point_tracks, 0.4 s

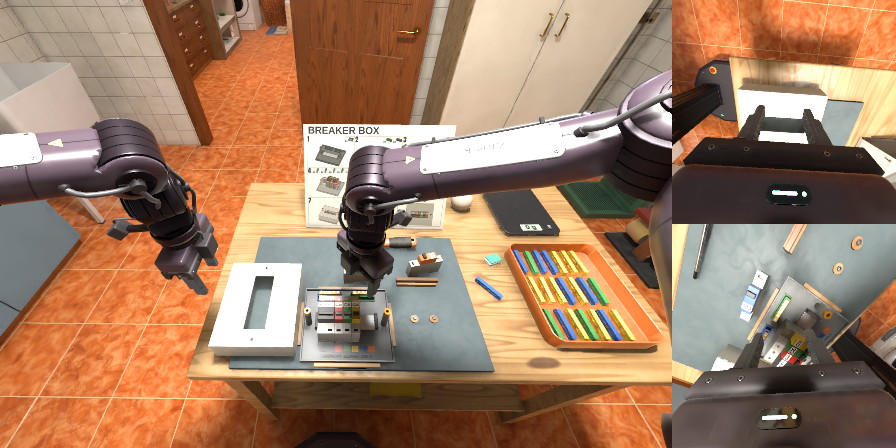R 53 120 599, 0 68 74, 61 58 -54, 60. L -257 101 553, 0 67 74, 2 -74 67, 54. Base. Camera 651, 0 -67 -74
0: (363.8, 244.0, 0.511)
1: (347.9, 266.4, 0.620)
2: (372.4, 292.2, 0.577)
10: (180.4, 235.1, 0.465)
11: (211.4, 258.4, 0.578)
12: (198.9, 290.8, 0.529)
base: (0.000, 0.000, 0.000)

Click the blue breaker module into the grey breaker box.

0: (365.5, 227.3, 0.537)
1: (344.1, 257.6, 0.635)
2: (378.4, 268.0, 0.617)
10: (180.2, 235.2, 0.465)
11: (211.2, 258.5, 0.578)
12: (198.7, 290.9, 0.529)
